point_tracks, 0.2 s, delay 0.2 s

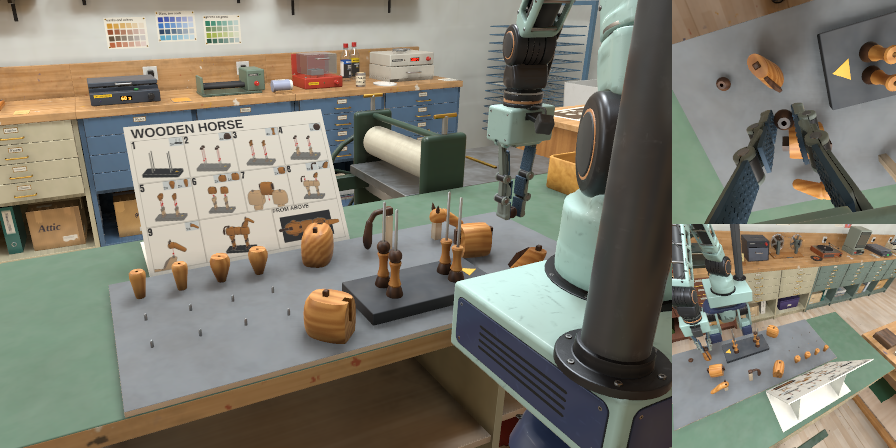R 320 -33 1008, 2 93 37, -91 17 -37, 21. Base. Camera 479, -2 -93 -37
0: (517.4, 140.1, 0.963)
1: (519.3, 203.2, 1.015)
2: (501.5, 206.6, 1.000)
base: (0.000, 0.000, 0.000)

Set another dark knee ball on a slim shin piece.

0: (483.5, 104.3, 0.912)
1: (485.4, 173.2, 0.962)
2: (469.7, 175.6, 0.950)
